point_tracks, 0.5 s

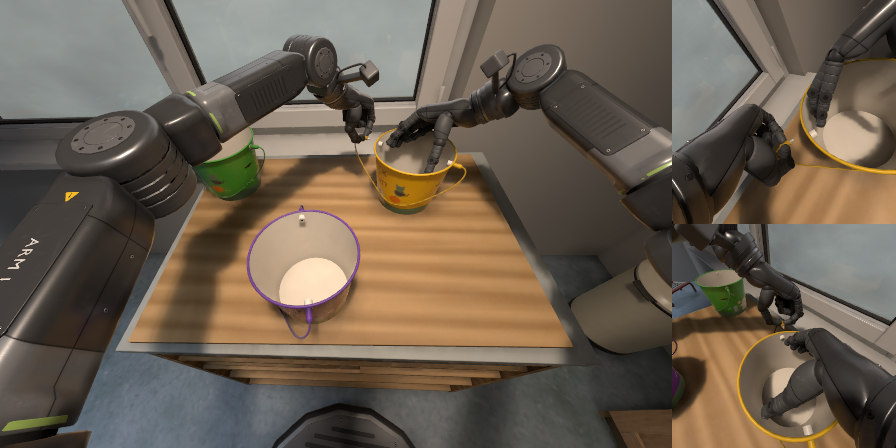R 156 -147 515, -46 74 48, -50 -67 55, 96, tips 15 -13 123, 21 106 124, 4 106 125, -13 108 121, -28 103 103. L 66 -201 584, 20 69 70, -57 66 -49, 0, tips 19 -37 106, 19 -54 108, 6 -45 62, -11 -43 56, -22 -42 51. Base. Head 9 34. Camera 461, -4 -62 -78
0: (447.5, 97.3, 0.458)
1: (428.1, 168.4, 0.483)
2: (391.4, 140.4, 0.548)
3: (0.015, -0.013, 0.123)
4: (0.021, 0.106, 0.124)
5: (0.004, 0.106, 0.125)
6: (-0.013, 0.108, 0.121)
7: (-0.028, 0.103, 0.103)
10: (355.6, 85.0, 0.500)
11: (360.3, 141.2, 0.579)
12: (364.6, 137.1, 0.589)
13: (0.019, -0.037, 0.106)
14: (0.019, -0.054, 0.108)
15: (0.006, -0.045, 0.062)
16: (-0.011, -0.043, 0.056)
17: (-0.022, -0.042, 0.051)
base: (0.000, 0.000, 0.000)
head: (0.149, 0.601)

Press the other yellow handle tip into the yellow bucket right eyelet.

0: (444.3, 107.3, 0.473)
1: (425.6, 175.8, 0.498)
2: (390.2, 147.6, 0.562)
3: (0.015, -0.013, 0.122)
5: (0.004, 0.107, 0.125)
7: (-0.028, 0.105, 0.102)
10: (355.5, 84.8, 0.499)
11: (360.2, 141.1, 0.579)
12: (364.5, 137.0, 0.588)
13: (0.021, -0.047, 0.101)
14: (0.021, -0.044, 0.100)
16: (-0.010, -0.043, 0.056)
17: (-0.021, -0.041, 0.051)
